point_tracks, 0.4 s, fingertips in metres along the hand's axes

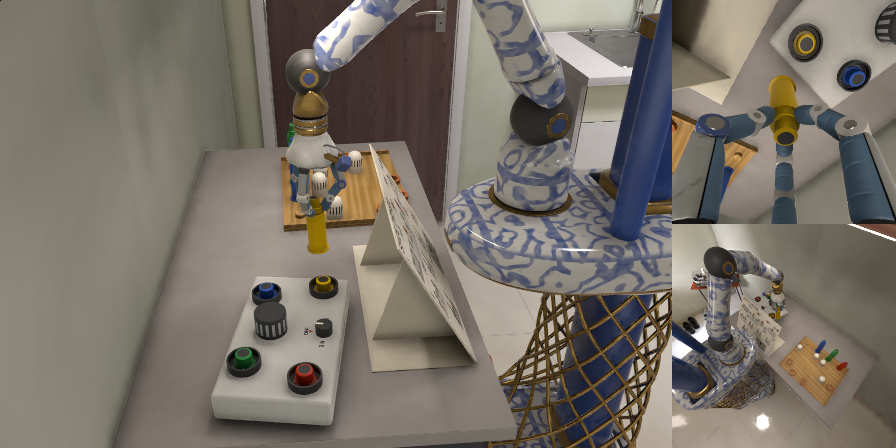R -40 -36 1132, 3 86 51, -99 11 -12, 22, tips 0 -18 146, 16 10 146, -17 10 146. Base. Camera 1552, -3 -86 -51
0: (310.7, 144.5, 1.071)
1: (324.9, 202.8, 1.135)
2: (302.5, 205.0, 1.129)
3 thumb: (0.000, -0.018, 0.146)
4 index: (0.016, 0.010, 0.146)
5 middle: (-0.017, 0.010, 0.146)
base: (0.000, 0.000, 0.000)

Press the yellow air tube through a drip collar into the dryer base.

0: (316.3, 161.4, 1.016)
1: (330.2, 221.8, 1.080)
2: (308.4, 224.2, 1.075)
3 thumb: (0.000, 0.011, 0.128)
4 index: (-0.020, -0.011, 0.116)
5 middle: (0.018, -0.010, 0.117)
